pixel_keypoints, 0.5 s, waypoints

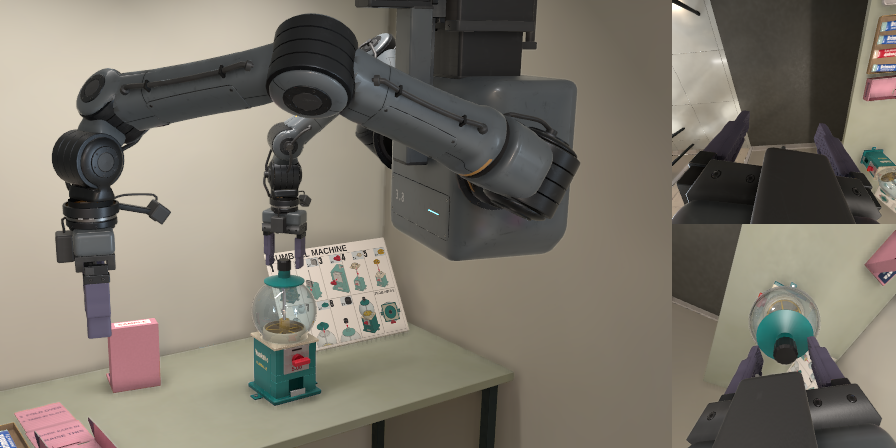R -121 88 1956, -1 97 22, -94 -9 32, 65. L -316 120 1095, -1 97 23, -31 -22 92, 94. Base. Camera 864, 1 -97 -23

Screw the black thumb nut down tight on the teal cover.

R457457468476532480439534458 B500500500
